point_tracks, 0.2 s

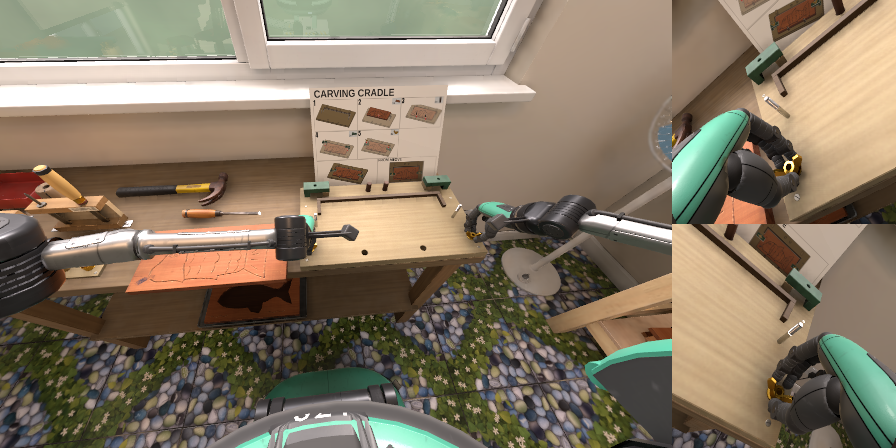R 378 26 612, -1 61 79, -10 -79 61, 18, tips 15 30 124, 24 64 126, 6 63 125, -10 40 66, -22 39 60. L -70 59 581, -1 61 79, 10 79 -61, 9, tips 15 -33 124, 24 -57 126, 6 -56 125, -10 -42 59, -21 -41 54. Base. Head -6 44. Camera 511, 1 -62 -79
0: (499.4, 202.5, 0.517)
1: (476.8, 238.3, 0.601)
2: (470.2, 227.0, 0.624)
3: (0.015, 0.030, 0.124)
4: (0.024, 0.064, 0.126)
5: (0.006, 0.063, 0.125)
6: (-0.010, 0.040, 0.066)
7: (-0.022, 0.039, 0.060)
10: (303.0, 216.1, 0.487)
11: (308.0, 250.4, 0.572)
12: (307.7, 241.0, 0.590)
13: (0.015, -0.033, 0.124)
14: (0.024, -0.057, 0.126)
15: (0.006, -0.056, 0.125)
16: (-0.010, -0.042, 0.059)
17: (-0.021, -0.041, 0.054)
base: (0.000, 0.000, 0.000)
head: (-0.106, 0.767)

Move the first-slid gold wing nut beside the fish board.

0: (499.4, 202.5, 0.518)
1: (476.8, 238.4, 0.601)
2: (470.2, 227.0, 0.624)
6: (-0.010, 0.041, 0.066)
10: (303.1, 216.0, 0.487)
11: (308.1, 248.8, 0.575)
12: (307.9, 242.3, 0.588)
13: (0.016, -0.039, 0.123)
14: (0.023, -0.052, 0.125)
15: (0.006, -0.055, 0.124)
